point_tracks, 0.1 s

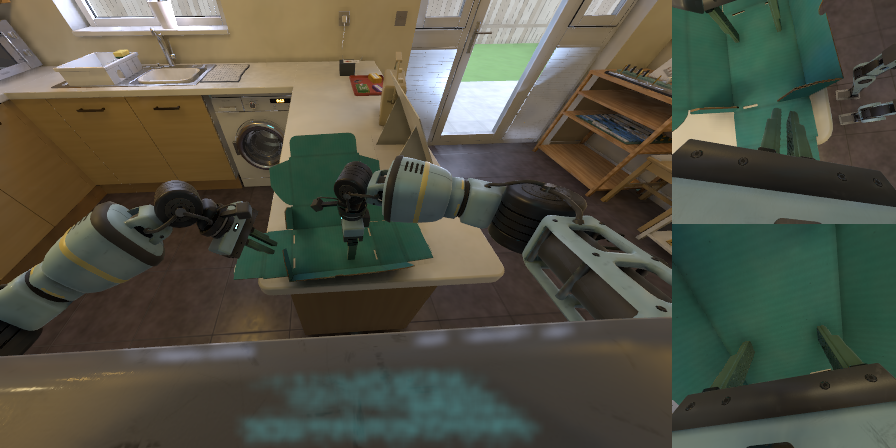R 37 50 633, 0 66 75, -7 -75 66, 84. L -160 55 543, 57 44 69, -23 90 -38, 10. Base. Head -3 49. Camera 524, 0 -66 -75
0: (350.5, 211.1, 0.543)
1: (350.4, 256.4, 0.599)
2: (346.3, 226.7, 0.667)
10: (223.4, 224.1, 0.460)
11: (266.7, 251.5, 0.537)
12: (270.9, 240.1, 0.548)
base: (0.000, 0.000, 0.000)
head: (-0.057, 0.854)

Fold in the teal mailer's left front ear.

0: (350.3, 214.9, 0.552)
1: (350.3, 259.3, 0.608)
2: (346.3, 229.7, 0.677)
10: (231.4, 216.4, 0.451)
11: (265.2, 248.3, 0.539)
12: (274.6, 232.8, 0.550)
